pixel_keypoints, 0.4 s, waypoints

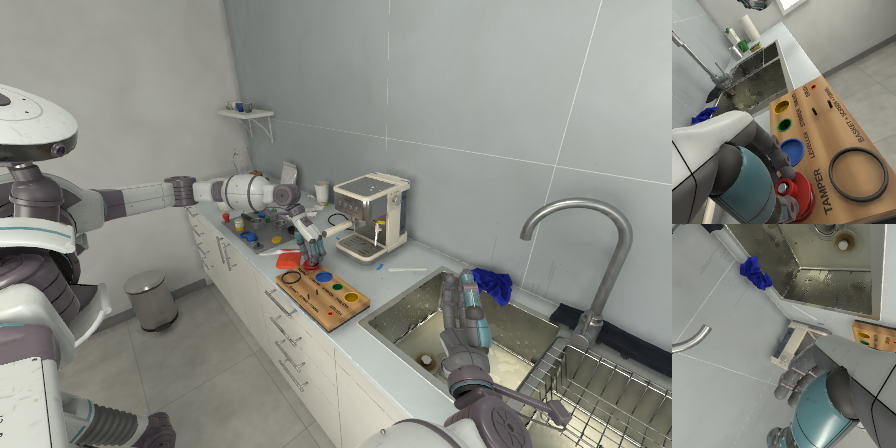R 239 111 577, 6 -95 31, 7 31 95, 36, tips 21 30 153, 34 86 155, 9 86 155. L -95 128 1136, 5 89 44, -76 -26 60, 19, tips 21 -38 153, 33 -78 154, 9 -77 154. Base. Camera 696, -5 -89 -45

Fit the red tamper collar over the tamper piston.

R628687501t500500500m500500500 L471511505472552501476555509t500489497i499504499m500506498 B500500500
